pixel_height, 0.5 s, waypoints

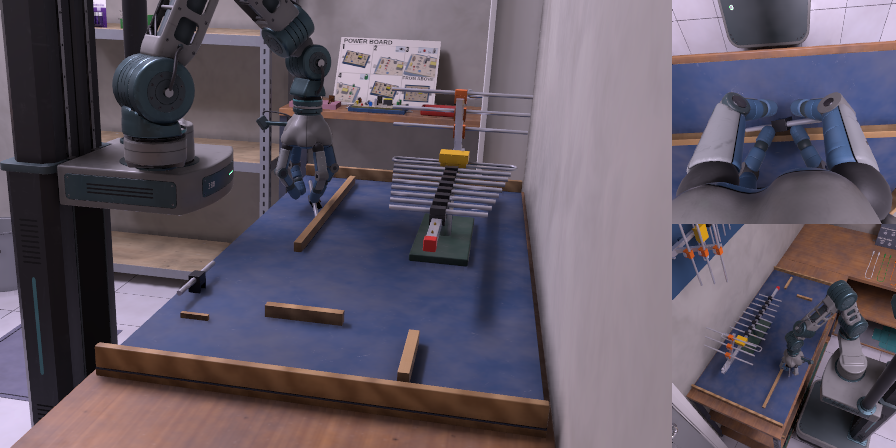R -47 393 1511, 1 100 -1, 87 -1 50, 32, tips 0 -25 157, 25 0 157, 0 26 158, -32 0 159. Base. Camera 445, 1 29 96, 100 -3 0

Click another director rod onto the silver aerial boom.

R304191048501499501498t500500500i500500499m500497499r509500499 B500500500
